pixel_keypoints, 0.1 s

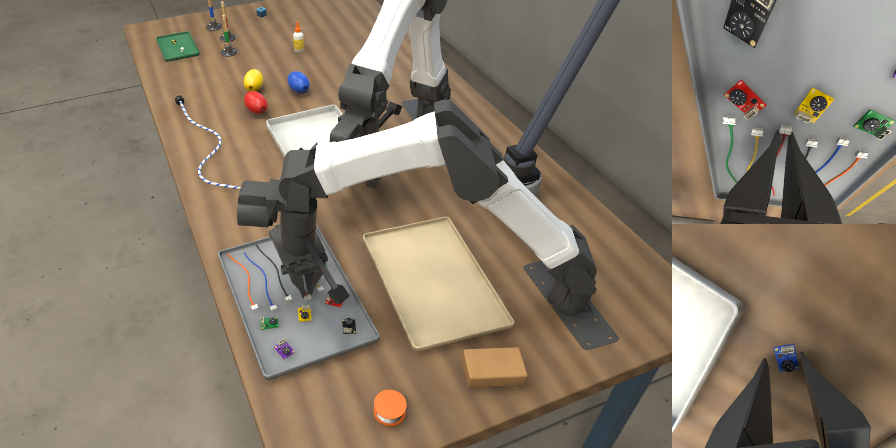R 78 -111 1319, 5 65 76, 92 27 -28, 36. L -52 118 1076, -6 60 80, -92 27 -28, 11. Camera 834, -2 -73 -68

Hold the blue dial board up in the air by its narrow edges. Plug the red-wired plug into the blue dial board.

R536359499525418499546426501 L471541500462601501476595499
